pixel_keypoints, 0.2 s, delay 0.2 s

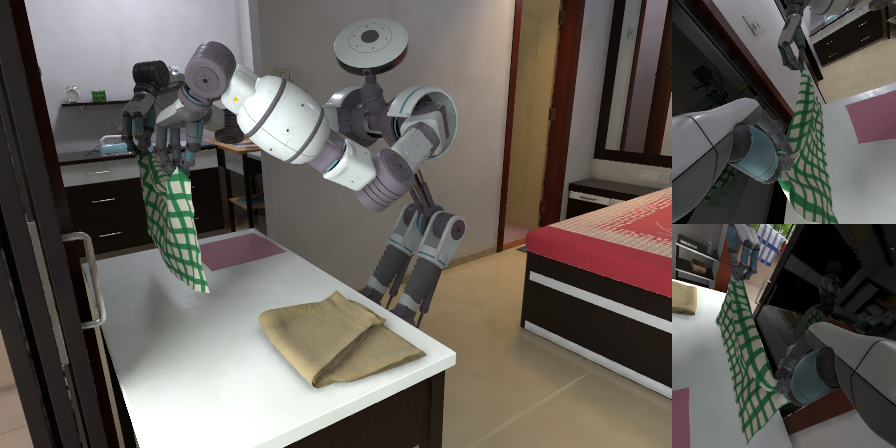R -556 -216 1348, 2 98 17, -16 17 -97, 0, tips 21 53 151, 31 68 154, 6 68 153. L -342 -124 1031, -10 92 38, 84 28 -47, 0, tips 23 -51 151, 31 -70 154, 6 -67 152. Base. Camera 1394, -3 -95 -30

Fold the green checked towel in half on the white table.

R305323501t504528487i498481491m501491496 L346333501t501483493i499513495m500502499 B500500500
